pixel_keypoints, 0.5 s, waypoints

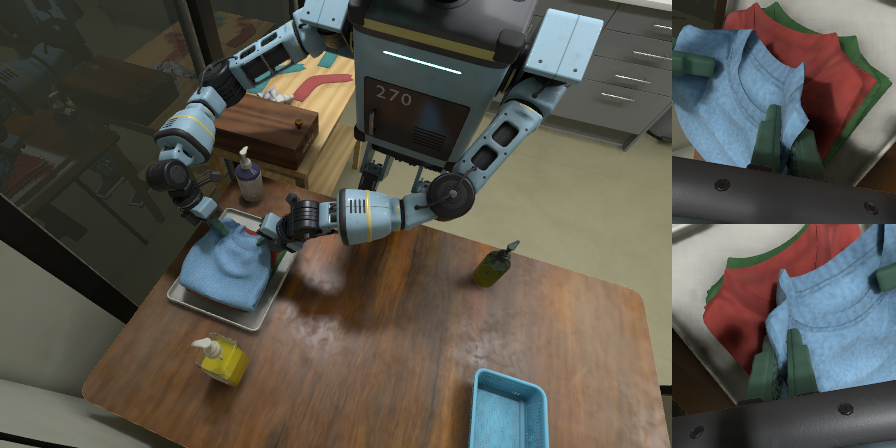R -313 19 921, 37 63 68, 78 19 -60, 7. L -196 53 902, -63 30 71, 74 49 46, 7. Base. Camera 871, 4 -57 -82

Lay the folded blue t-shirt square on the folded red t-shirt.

R363465533389505527393507533 L454508534434528529429523534
